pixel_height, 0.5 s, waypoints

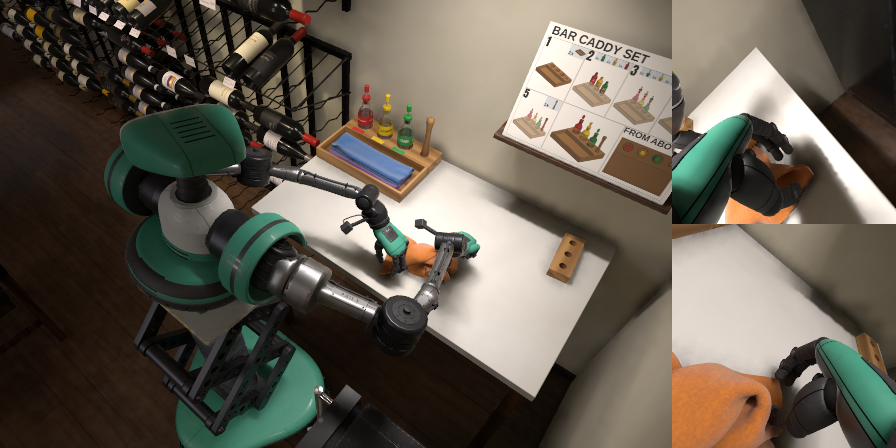R 338 1139 823, 0 100 3, 67 -2 74, 31, tips 15 24 125, 24 70 125, 7 70 125, -10 40 66, -21 39 59. L 139 1126 789, 0 100 0, -70 0 71, 35, tips 15 -22 124, 24 -72 125, 6 -72 125, -10 -40 66, -21 -39 60. Base. Camera 1169, -1 77 64, 100 1 0

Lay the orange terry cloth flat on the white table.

R453258024500500500501t500499500i500500500m500500500r500500500l500500500 L386266034500512500500t499501500i500500500m500500500r500500499l500499499 B500500500
